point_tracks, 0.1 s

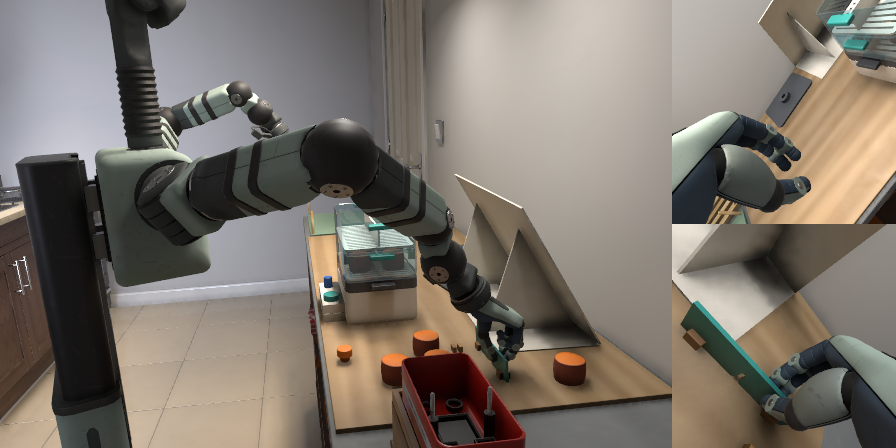R 271 218 845, 5 97 23, 100 -7 7, 0, tips 13 31 104, 20 44 105, 5 44 105, -8 33 50. L -98 -133 1394, 6 97 23, -100 5 7, 15, tips 12 -26 104, 20 -53 105, 5 -53 105, -8 -33 55. Base. Camera 462, -6 -97 -23
0: (499.2, 286.2, 0.818)
1: (491.9, 354.7, 0.845)
2: (503.8, 353.6, 0.846)
3: (0.013, 0.031, 0.104)
4: (0.020, 0.044, 0.105)
5: (0.005, 0.044, 0.105)
6: (-0.008, 0.033, 0.050)
10: (295.7, 130.4, 1.366)
11: (292.9, 175.0, 1.395)
12: (305.5, 174.3, 1.393)
13: (0.012, -0.026, 0.104)
14: (0.020, -0.053, 0.105)
15: (0.005, -0.053, 0.105)
16: (-0.008, -0.033, 0.055)
base: (0.000, 0.000, 0.000)

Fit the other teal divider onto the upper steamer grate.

0: (498.2, 272.5, 0.816)
1: (490.9, 341.6, 0.843)
2: (502.5, 340.5, 0.845)
3: (0.014, 0.037, 0.102)
4: (0.019, 0.041, 0.104)
5: (0.005, 0.040, 0.103)
6: (-0.008, 0.034, 0.049)
10: (295.8, 130.4, 1.366)
11: (292.8, 175.0, 1.395)
12: (305.6, 174.3, 1.393)
13: (0.012, -0.025, 0.104)
15: (0.005, -0.054, 0.105)
